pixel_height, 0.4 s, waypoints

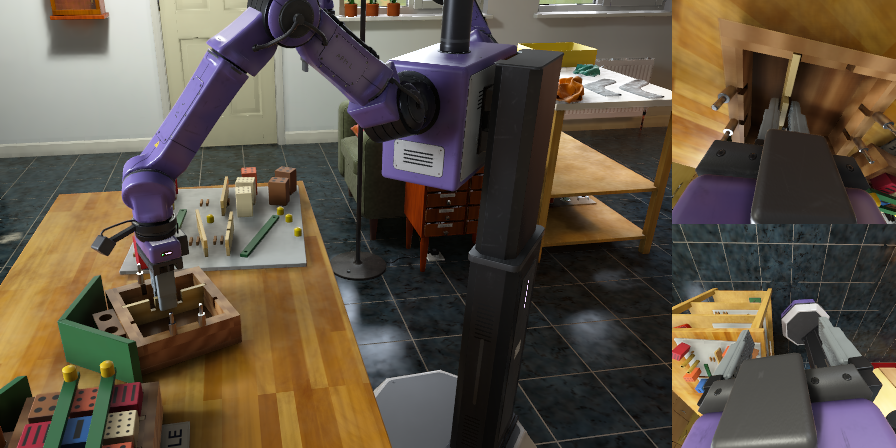R -37 318 1753, 0 100 0, 93 0 36, 94. L -289 549 879, 1 100 0, 53 0 -85, 16. Base. Camera 596, 0 42 91, 100 0 0

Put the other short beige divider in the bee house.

R322065278 L168262100500490500500 B500500500
